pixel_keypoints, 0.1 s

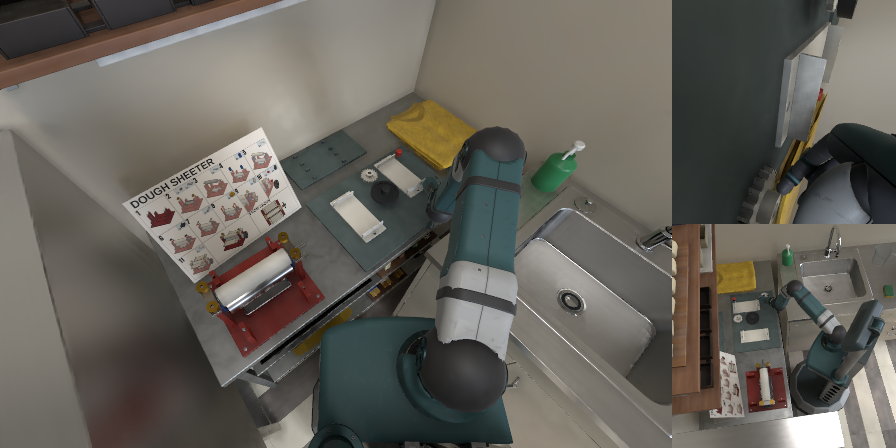R 385 -131 1051, 72 -10 69, -53 -72 45, 23, tips 15 21 124, 15 73 125, 6 43 74. Base. Camera 856, 0 -53 -85

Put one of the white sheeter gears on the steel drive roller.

R588445502610452500600438504t500500501i500500500m500500500 B500500500
